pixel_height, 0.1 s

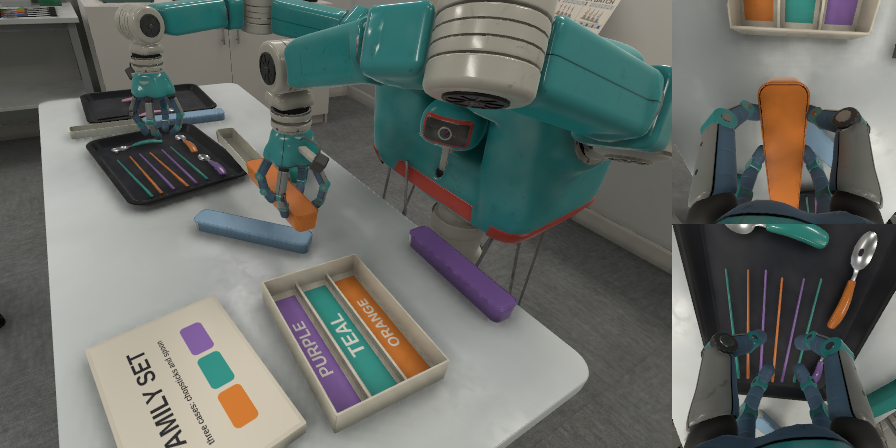R -368 369 867, 3 100 -4, 100 -2 5, 45, tips 0 -34 124, 25 0 124, 0 24 123, -25 0 124. L -51 357 579, 1 100 0, -24 1 -97, 57, tips 0 35 123, 35 0 122, 0 -35 122, -35 0 122. Base. Camera 455, 3 57 82, 100 -6 0

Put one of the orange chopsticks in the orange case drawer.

R151134074504510503483t500513500i494500500m500495500r506500500 L292199098500500500485t500474490i462498481m502537482r538498482 B500500500
